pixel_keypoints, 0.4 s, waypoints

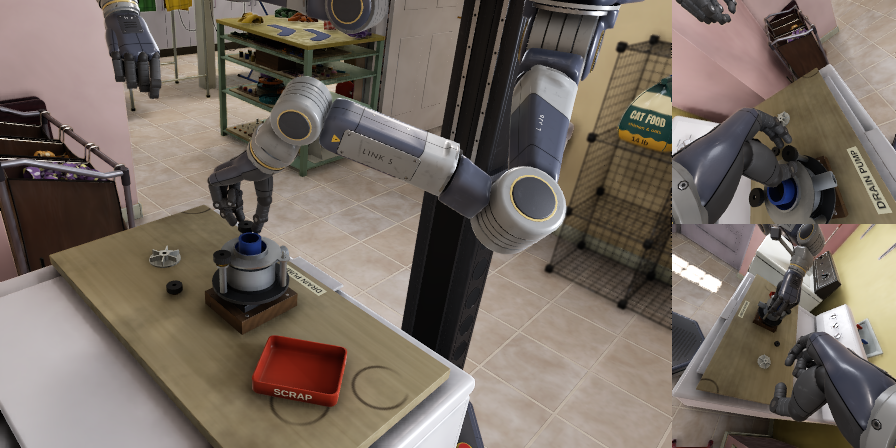R -332 -224 940, -7 87 49, 53 45 -72, 16, tips 17 25 107, 17 68 108, 6 43 74, -10 40 66, -22 39 60. L -141 -6 838, -7 87 49, 82 33 -47, 27, tips 15 -26 125, 24 -68 125, 6 -68 125, -10 -41 60, -21 -39 55. Base. Camera 567, 7 -87 -49

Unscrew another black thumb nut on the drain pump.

R305204500310306500315314500t500499500i500500500m500500500r499500500l501500500 L409388500408506487410483514t500500500i500500500m500500500r500500505l500499504 B500500500
